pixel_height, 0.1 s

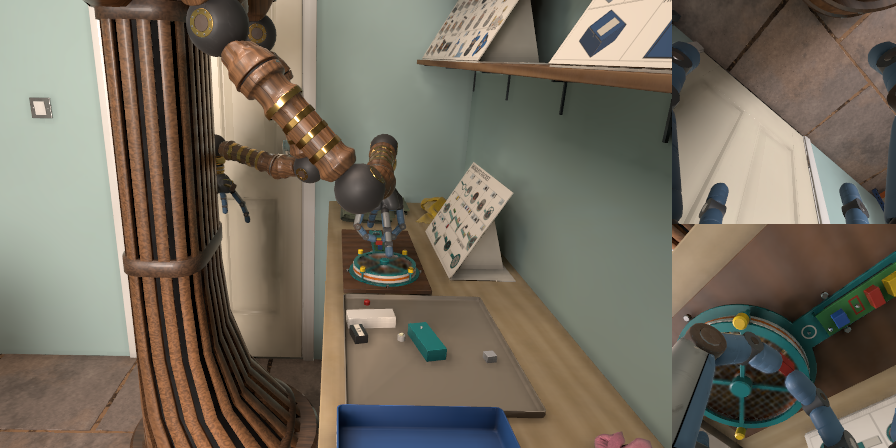R 142 534 1462, -1 100 -4, 99 1 12, 13, tips 0 -16 163, 140 0 162, 0 17 163, -141 0 162. L -440 611 1898, 0 100 0, -1 0 -100, 195, tips 0 110 179, 110 0 179, 0 -110 179, -110 0 179. Base. Camera 611, 1 31 95, 100 -2 0

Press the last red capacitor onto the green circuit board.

R379235076501508498497t500501499i500500500m500498499r500500500 L218217000500500500500 B500500500
